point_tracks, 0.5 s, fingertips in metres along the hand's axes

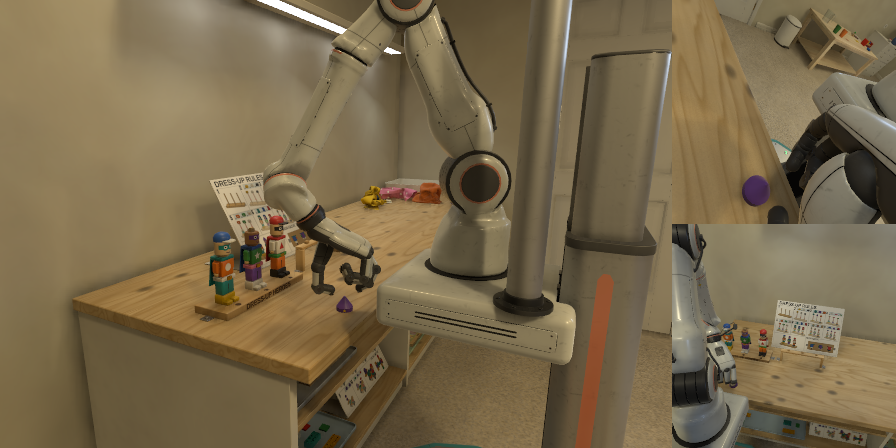R 22 161 991, 1 98 22, 97 -6 24, 28, tips 23 32 154, 24 101 156, 9 62 106, -14 57 94, -30 55 85. Base. Camera 415, 0 -98 -21
0: (344.5, 242.6, 0.965)
1: (334.2, 294.6, 0.986)
2: (354.7, 292.4, 0.997)
3 thumb: (0.023, 0.032, 0.154)
4 index: (0.024, 0.101, 0.156)
5 middle: (0.009, 0.062, 0.106)
6 ring: (-0.014, 0.057, 0.094)
7 little: (-0.030, 0.055, 0.085)
base: (0.000, 0.000, 0.000)

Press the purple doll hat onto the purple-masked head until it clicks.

0: (343.8, 260.0, 0.992)
1: (335.9, 309.9, 1.014)
2: (351.5, 308.3, 1.022)
3 thumb: (0.024, 0.040, 0.154)
4 index: (0.024, 0.095, 0.156)
